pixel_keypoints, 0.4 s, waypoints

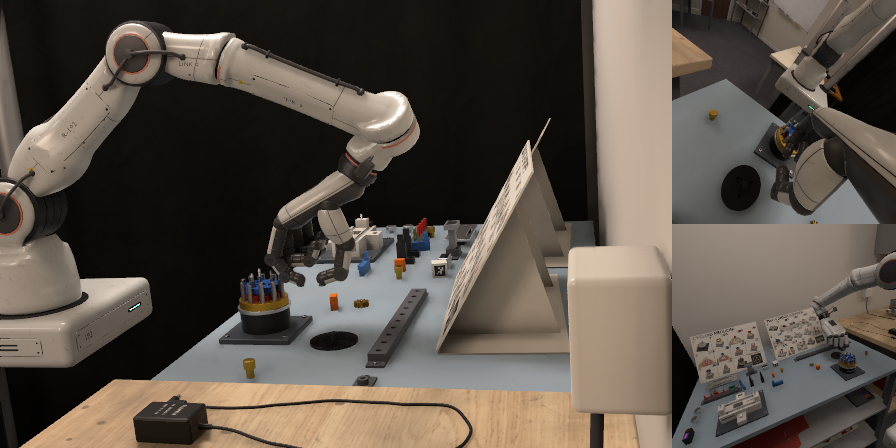R -39 102 1297, 6 98 19, -97 1 26, 6, tips 24 47 155, 25 87 157, 9 62 105, -14 57 93, -30 55 84. Base. Camera 424, -9 -98 -19

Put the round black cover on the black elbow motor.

R488518477502627477483627478t500500500i500499500m500500500r500500500l501500500 B500500500
